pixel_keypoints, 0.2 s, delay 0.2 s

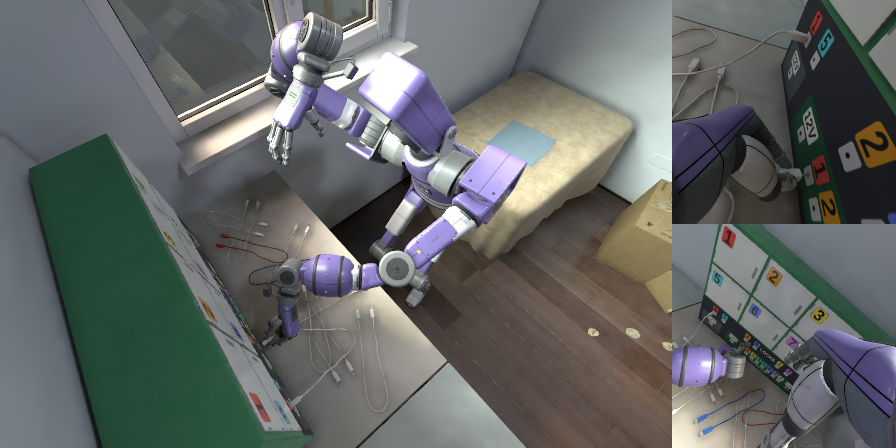R -77 -179 738, 7 54 84, -69 63 -35, 96, tips 15 -12 123, 21 106 124, 4 106 125, -13 107 122. L -195 340 943, -67 63 39, -64 -76 12, 0, tips 15 -36 124, 16 -56 126, 7 -45 62, -11 -43 56. Base. Camera 1006, -7 -54 -84

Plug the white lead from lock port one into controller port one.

R456316500 L456641499t505468485i507532483m500500500r500500500
